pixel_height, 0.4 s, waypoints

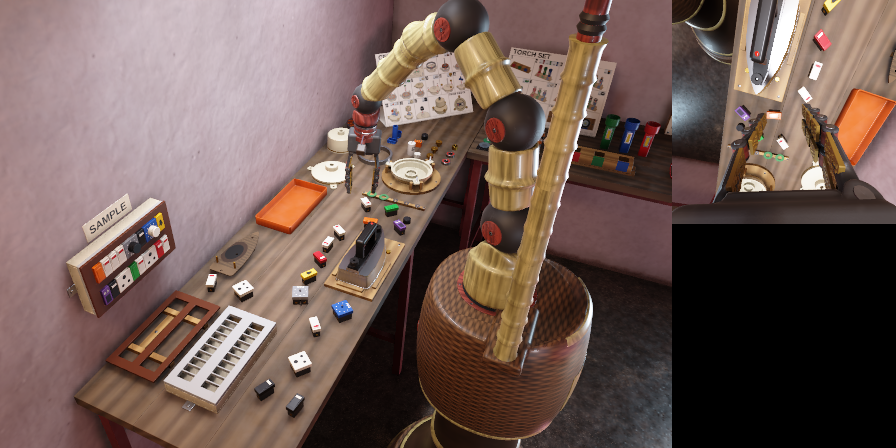R 74 922 1404, -3 100 0, -99 -3 12, 58. Base. Camera 1122, 0 61 80, 100 0 0

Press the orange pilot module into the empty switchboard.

R370197117501514497500 B500500500
